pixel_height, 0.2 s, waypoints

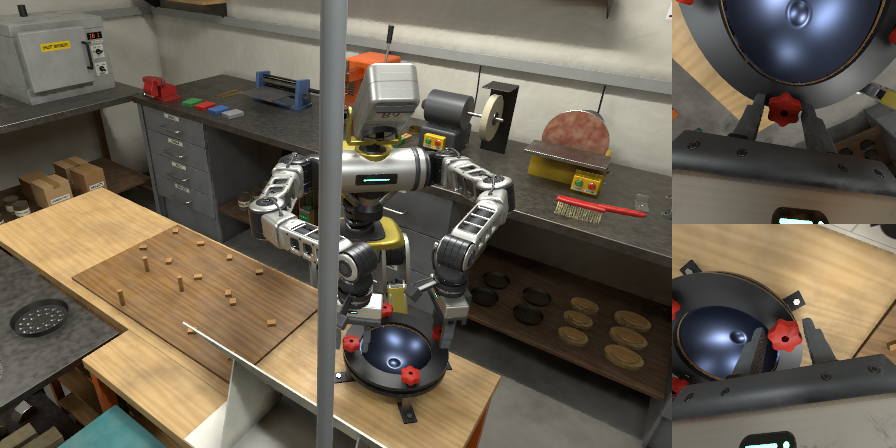R 51 721 737, 0 100 1, -99 0 12, 46. L 244 721 773, 0 100 0, -12 0 99, 46. Base. Camera 823, 1 51 86, 100 -3 0

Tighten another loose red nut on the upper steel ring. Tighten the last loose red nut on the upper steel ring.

R351343102500443499500 L440332102499443500500 B500500500
